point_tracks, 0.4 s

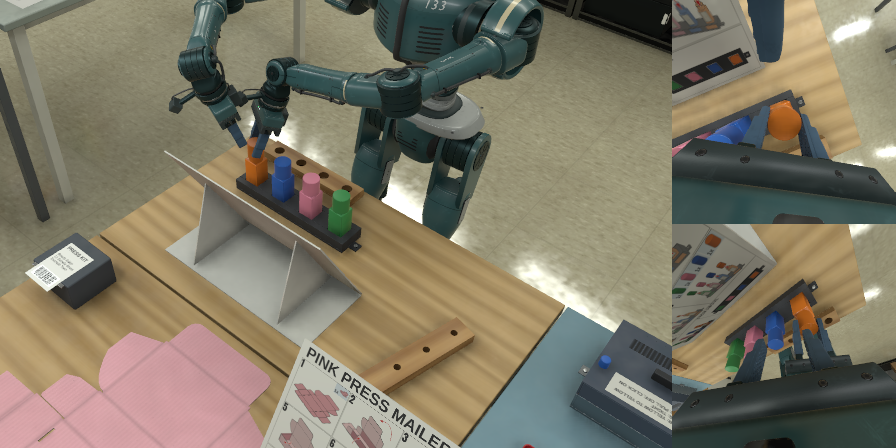R -223 -201 1596, 27 58 77, -44 -64 63, 51. L -193 -184 1705, -36 74 57, -27 -67 69, 39. Base. Camera 2050, 4 -71 -70
0: (213.7, 94.4, 1.503)
1: (240.9, 141.9, 1.573)
2: (229.7, 124.2, 1.618)
10: (269.9, 104.0, 1.637)
11: (251.9, 138.5, 1.726)
12: (256.7, 153.2, 1.685)
base: (0.000, 0.000, 0.000)

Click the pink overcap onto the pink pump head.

0: (213.9, 94.3, 1.503)
1: (241.0, 141.8, 1.573)
2: (229.8, 124.1, 1.618)
10: (269.5, 110.3, 1.649)
11: (251.9, 145.4, 1.735)
12: (255.9, 157.8, 1.700)
